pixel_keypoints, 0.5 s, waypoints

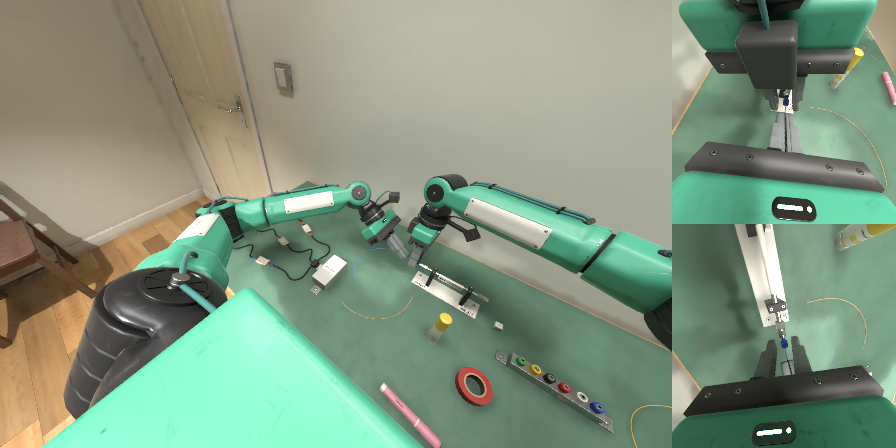R 218 98 615, -13 83 54, -62 36 -70, 22. L 188 83 632, 62 78 0, -65 52 -55, 1. Base. Camera 555, 0 -74 -68

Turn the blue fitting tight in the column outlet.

R596493556578551497576553508 L539492499563546495568538502 B500500500
